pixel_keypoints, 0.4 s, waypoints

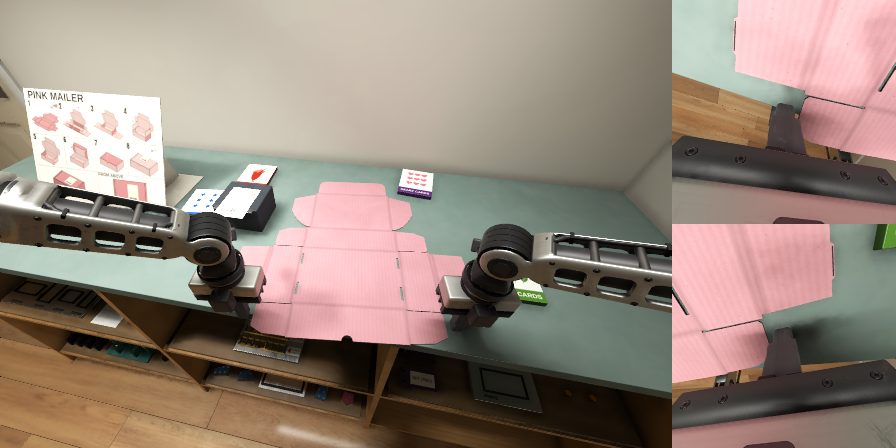R 230 189 512, 0 72 69, 100 4 -4, 0. L -183 171 531, 0 72 69, 100 4 -4, 0. Base. Head 3 43. Camera 1301, 0 -73 -69

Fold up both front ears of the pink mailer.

R637596502609647501620649501 L395575503416630501406628501 B500500500
